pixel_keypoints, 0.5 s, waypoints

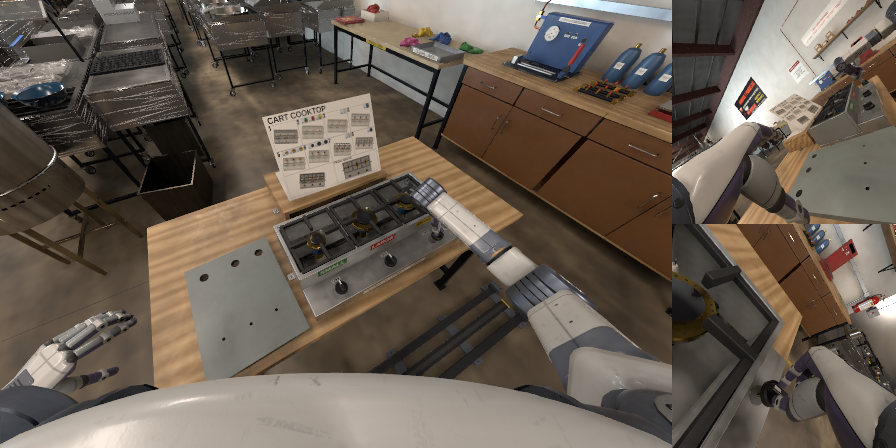R 357 24 768, 12 77 63, 88 -38 30, 2, tips 15 34 125, 16 57 126, 7 44 68, -10 41 60, -22 40 54. L -439 250 455, 32 3 95, -38 92 10, 96, tips 15 12 123, 21 -106 124, 4 -106 125, -13 -107 121, -28 -104 102. Base. Head 0 52. Camera 1523, 0 -62 -79

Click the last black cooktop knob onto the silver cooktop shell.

R606467512598511513600509509t500506498i501494498m500500500r500500499l501501499 L187739498t500500500i500500500m500500500r500500501l500500499 B500500500 E503499
